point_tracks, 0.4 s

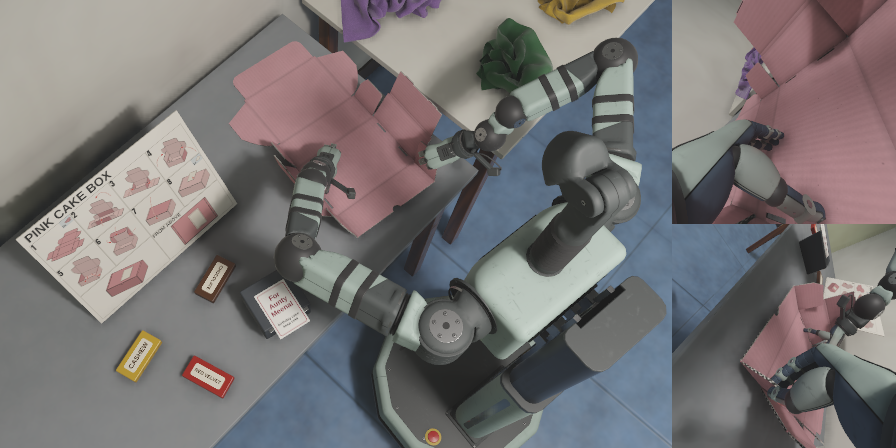R 235 -154 1706, -9 -4 100, -93 36 -7, 0, tips 12 32 104, 18 44 105, 4 46 105, -10 46 103. L -11 -130 1751, -1 34 94, -25 91 -33, 81, tips 13 13 102, 17 -89 104, 3 -90 105, -10 -90 102. Base. Camera 1585, 2 -38 -93
0: (444.1, 156.9, 1.587)
1: (435.8, 158.2, 1.707)
2: (428.2, 161.1, 1.705)
3: (0.012, 0.032, 0.104)
4: (0.018, 0.044, 0.105)
5: (0.004, 0.046, 0.105)
6: (-0.010, 0.046, 0.103)
10: (330.9, 149.7, 1.638)
11: (325.4, 188.8, 1.734)
12: (335.6, 153.1, 1.767)
13: (0.013, 0.013, 0.102)
14: (0.017, -0.089, 0.104)
15: (0.003, -0.090, 0.105)
16: (-0.010, -0.090, 0.102)
base: (0.000, 0.000, 0.000)

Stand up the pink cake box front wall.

0: (429.0, 139.6, 1.584)
1: (424.9, 146.0, 1.705)
2: (417.3, 149.0, 1.704)
3: (0.015, 0.052, 0.095)
4: (0.017, 0.033, 0.100)
5: (0.003, 0.041, 0.103)
6: (-0.009, 0.040, 0.100)
10: (330.4, 156.3, 1.657)
11: (325.5, 194.6, 1.752)
12: (335.0, 161.5, 1.786)
13: (0.017, 0.006, 0.104)
15: (0.003, -0.079, 0.107)
